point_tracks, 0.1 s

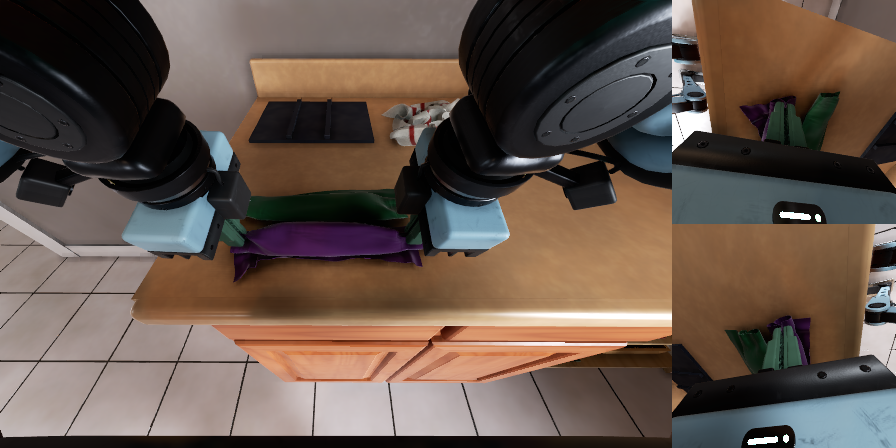R 103 12 292, 0 43 90, -2 90 -43, 2. L -132 14 292, -2 43 90, 4 -90 43, 3. Base. Head 0 49. Camera 1158, 0 -66 -75
0: (461.2, 173.5, 0.183)
1: (413.2, 224.1, 0.296)
2: (415.6, 239.9, 0.287)
10: (176.3, 176.5, 0.184)
11: (235.5, 225.7, 0.297)
12: (231.4, 242.0, 0.287)
base: (0.000, 0.000, 0.000)
head: (0.001, 0.849)

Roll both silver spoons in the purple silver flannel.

0: (461.2, 188.1, 0.182)
1: (413.3, 230.5, 0.296)
2: (415.2, 245.0, 0.288)
10: (174.5, 190.9, 0.183)
11: (234.8, 232.5, 0.297)
12: (231.3, 247.5, 0.288)
head: (0.003, 0.848)
